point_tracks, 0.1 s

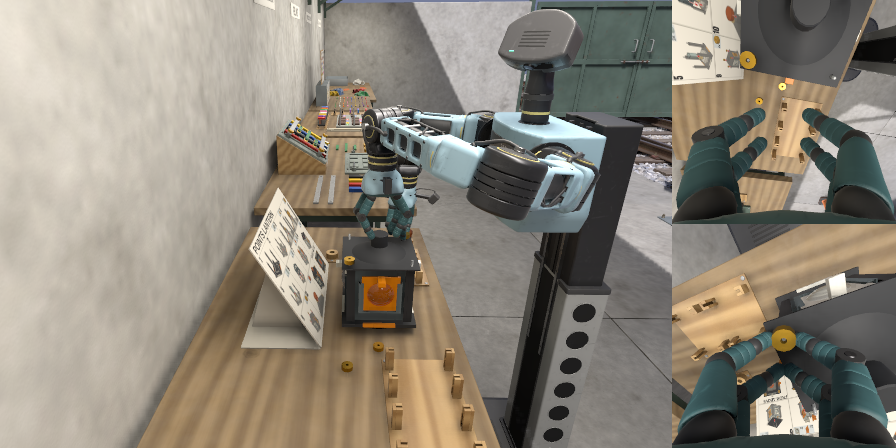R 166 21 1176, -6 90 43, -36 38 -85, 19, tips 19 -17 131, 19 17 130, -19 6 127, -19 -6 127. L 98 12 947, 2 94 34, 99 -7 14, 37, tips 19 27 131, 19 -27 131, -19 -27 131, -19 27 131. Base. Camera 676, 0 -92 -39
0: (402.9, 188.8, 1.125)
1: (398.8, 228.0, 1.192)
2: (395.3, 233.6, 1.160)
3: (0.019, -0.017, 0.131)
4: (0.019, 0.017, 0.130)
5: (-0.019, 0.006, 0.127)
6: (-0.019, -0.006, 0.127)
10: (381.4, 173.8, 0.907)
11: (393.6, 227.4, 0.951)
12: (367.6, 229.4, 0.943)
13: (0.019, 0.027, 0.131)
14: (0.019, -0.027, 0.131)
15: (-0.019, -0.027, 0.131)
16: (-0.019, 0.027, 0.131)
base: (0.000, 0.000, 0.000)

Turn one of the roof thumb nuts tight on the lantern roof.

0: (402.9, 188.8, 1.125)
1: (398.2, 229.1, 1.186)
2: (396.0, 232.6, 1.166)
3: (0.019, -0.004, 0.127)
4: (0.020, -0.003, 0.122)
5: (-0.019, -0.002, 0.124)
6: (-0.019, 0.002, 0.124)
10: (370.3, 171.3, 0.925)
11: (380.6, 221.2, 0.984)
12: (362.6, 228.4, 0.949)
